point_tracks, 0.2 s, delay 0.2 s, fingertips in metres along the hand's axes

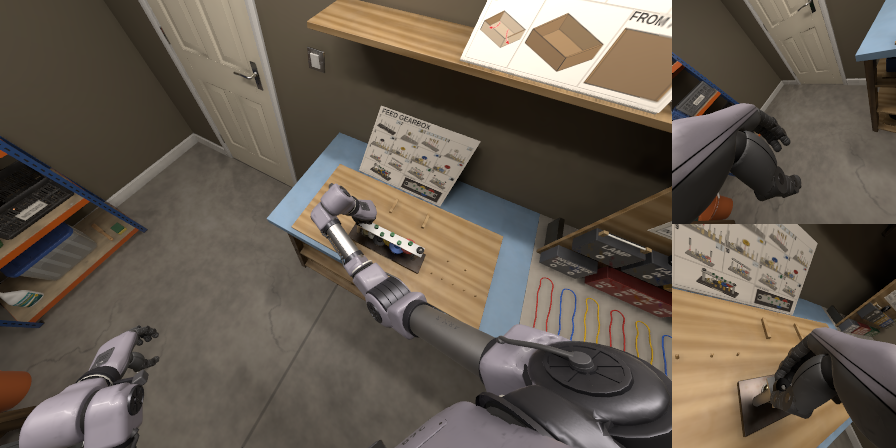R 97 -22 855, -1 47 88, 95 -26 15, 16, tips 14 28 124, 21 58 125, 5 60 125, -12 43 56, -28 40 51. L -477 322 582, 0 47 88, 49 77 -41, 44, tips 15 -18 124, 23 -76 126, 5 -76 125, -13 -76 122, -34 -77 109. Base. Head -29 62. Camera 871, 0 -47 -88
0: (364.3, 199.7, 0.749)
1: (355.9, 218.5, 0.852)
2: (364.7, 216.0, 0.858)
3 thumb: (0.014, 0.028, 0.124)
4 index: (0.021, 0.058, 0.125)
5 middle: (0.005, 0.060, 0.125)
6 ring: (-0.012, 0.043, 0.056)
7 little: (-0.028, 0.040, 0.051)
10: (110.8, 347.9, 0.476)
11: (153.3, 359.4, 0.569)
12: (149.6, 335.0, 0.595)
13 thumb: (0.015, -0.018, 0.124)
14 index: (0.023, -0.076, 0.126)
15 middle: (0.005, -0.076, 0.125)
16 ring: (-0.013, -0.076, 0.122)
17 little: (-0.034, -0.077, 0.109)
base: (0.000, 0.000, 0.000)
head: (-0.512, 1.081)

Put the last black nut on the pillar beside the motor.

0: (365.2, 200.2, 0.748)
1: (358.6, 217.2, 0.855)
2: (364.0, 218.5, 0.853)
3 thumb: (0.015, 0.046, 0.119)
4 index: (0.021, 0.054, 0.124)
5 middle: (0.005, 0.050, 0.120)
7 little: (-0.027, 0.040, 0.051)
10: (110.9, 348.1, 0.476)
11: (153.5, 359.7, 0.569)
12: (149.7, 335.1, 0.595)
13 thumb: (0.014, -0.017, 0.124)
14 index: (0.024, -0.076, 0.126)
16 ring: (-0.014, -0.076, 0.122)
17 little: (-0.035, -0.077, 0.109)
head: (-0.510, 1.079)
